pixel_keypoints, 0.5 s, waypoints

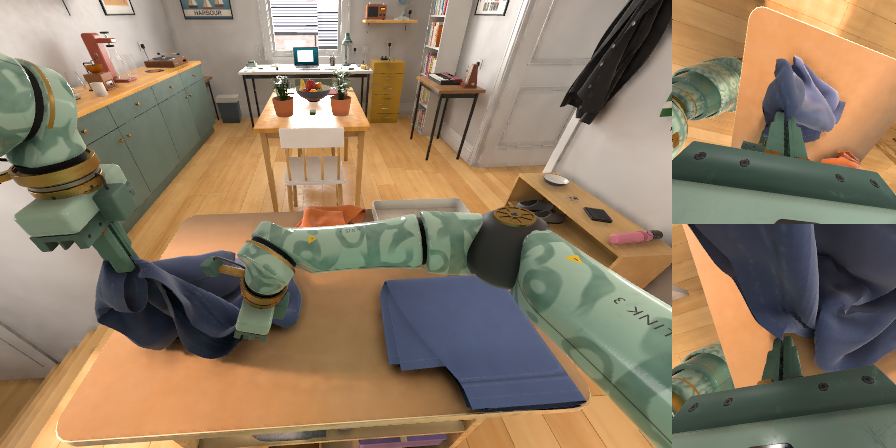R -156 195 486, -34 74 58, -1 -62 78, 2. L -295 51 373, 0 78 63, -13 -62 77, 3. Base. Head -3 38. Camera 526, 0 -78 -62

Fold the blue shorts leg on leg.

R436555411419634419423613431 L227429462292534478286549488 B500500500
